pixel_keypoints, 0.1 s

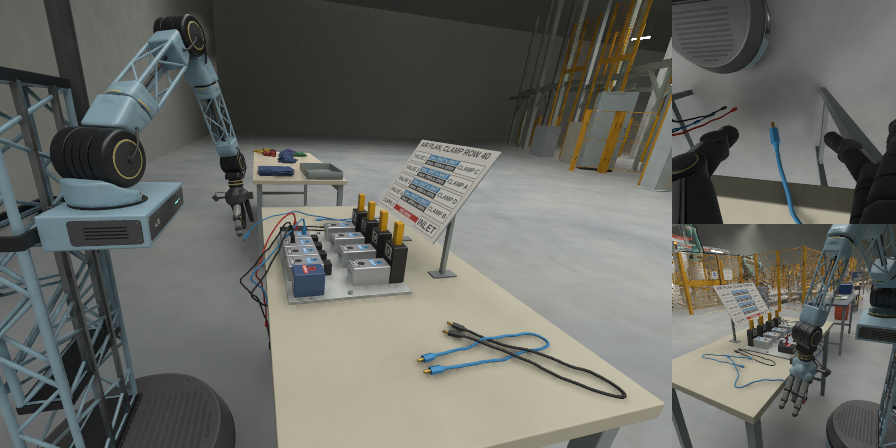R -411 15 1346, 7 98 21, -15 -20 97, 112, tips 0 -72 176, 30 125 157, 0 64 178, -30 122 159. Base. Camera 1309, 5 -94 -32

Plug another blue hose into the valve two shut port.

R404464504404507505409501494t500508499i500500501m500489500r500503497 B500500500
